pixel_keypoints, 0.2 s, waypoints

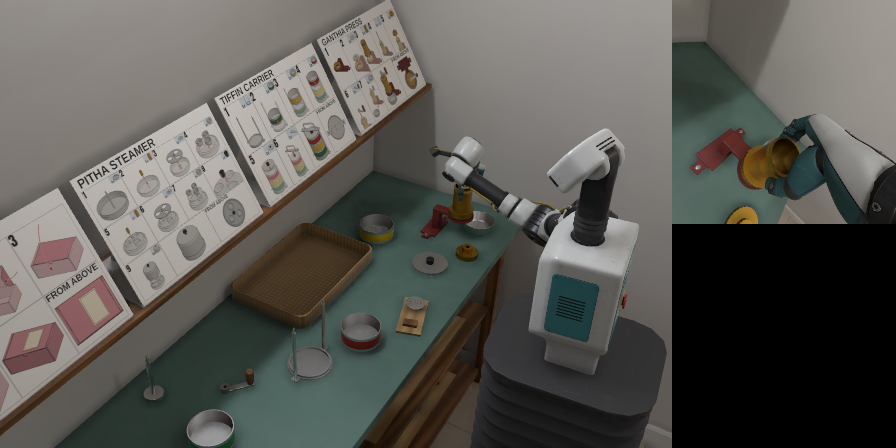R 403 -107 2406, 0 82 57, 32 -54 78, 58, tips 17 10 125, 24 83 125, 5 82 125, -10 43 56, -22 42 51. Base. Camera 1457, 0 -82 -57

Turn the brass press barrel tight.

R629397500629458497622437502t499495500i500506500m501506500r500499504l500498504 B500500500
